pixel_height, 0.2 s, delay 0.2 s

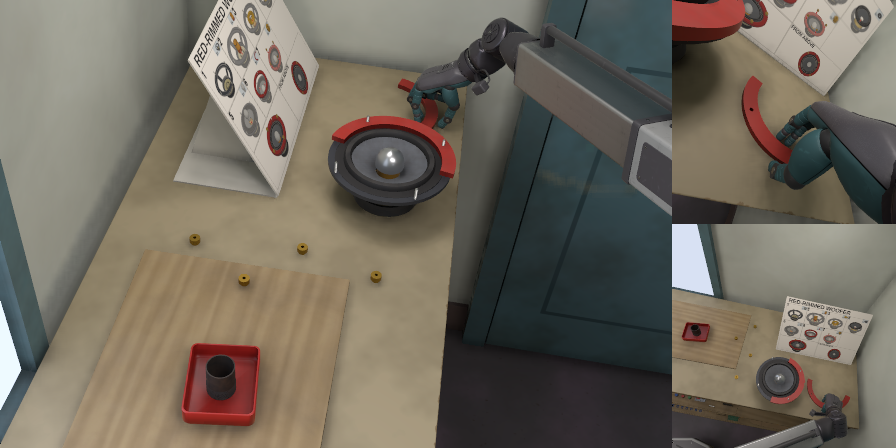R 256 1044 1389, 1 100 -1, -93 1 38, 32, tips 15 24 122, 24 71 123, 6 71 123, -8 31 78, -18 32 70. Base. Camera 1059, 5 70 72, 100 -7 0

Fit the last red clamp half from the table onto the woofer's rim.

R429119013500500500485t500510500i500491500m500491500r500500499l500500500 B500500500
